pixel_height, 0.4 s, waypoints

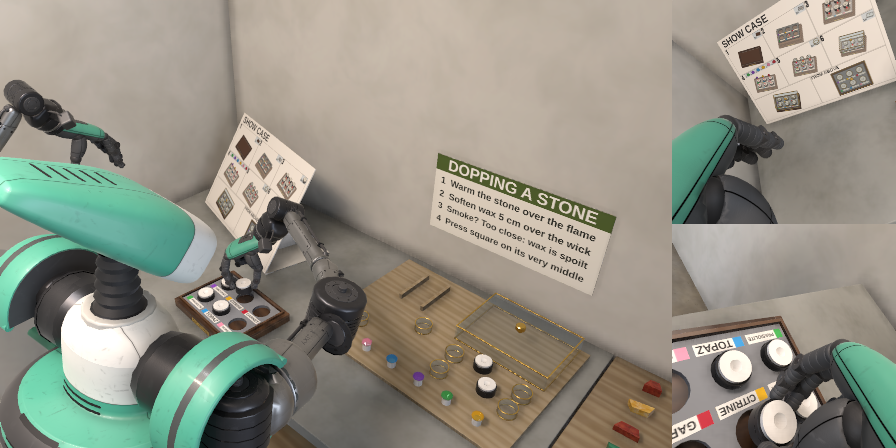R -203 861 1107, 1 100 -1, -98 1 17, 33, tips 15 22 125, 24 70 126, 6 70 125, -11 43 56, -22 42 51. L -511 607 1165, 0 100 0, -59 0 -81, 96, tips 15 12 123, 21 -106 124, 4 -106 125, -13 -107 122, -28 -104 102. Base. Camera 932, 1 53 85, 100 -1 0

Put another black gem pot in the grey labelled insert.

R243284064500500501485t501515497i499492498m500493498r500499500l501499500 L096171325 B500500500
